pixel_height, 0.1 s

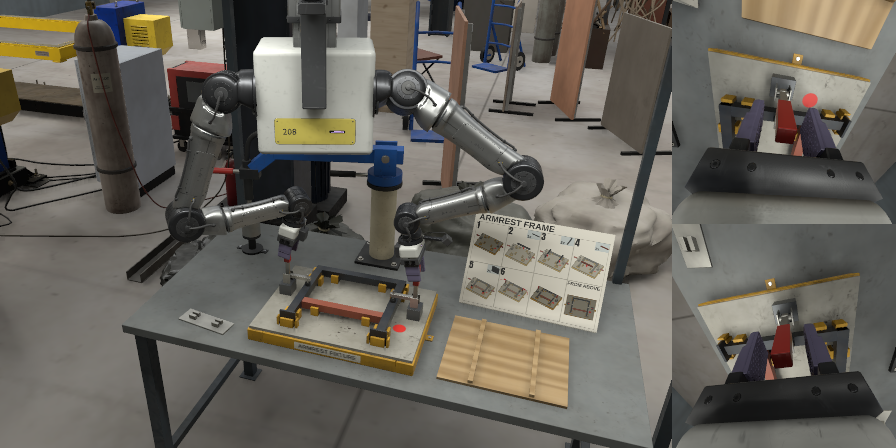R -145 954 1656, -20 98 7, 32 0 95, 47. L 236 953 1526, 19 98 -7, -32 0 -95, 47. Base. Camera 1157, 0 46 89, 100 0 0

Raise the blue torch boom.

R279245210500500499500 L422271211500500500500 B500500500
